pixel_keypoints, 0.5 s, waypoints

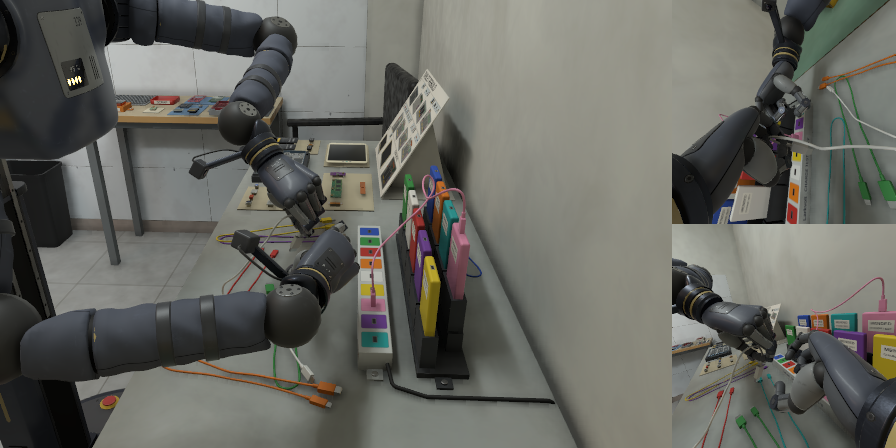R -37 44 814, -26 7 96, 73 -64 25, 23, tips 17 21 108, 18 73 109, 6 44 67, -10 42 58, -22 41 53. L -44 19 849, 42 81 42, -46 -21 86, 0, tips 17 -41 105, 20 -49 106, 7 -45 62, -10 -43 55, -22 -42 50. Base. Camera 1265, 1 -90 -44

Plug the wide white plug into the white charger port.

R493493400463582376490539409t498486512i498515512m500499507r500498506l501498507 L495415524507507528519510532t502490495i502509494m500500500r500499500l501500501 B500500500
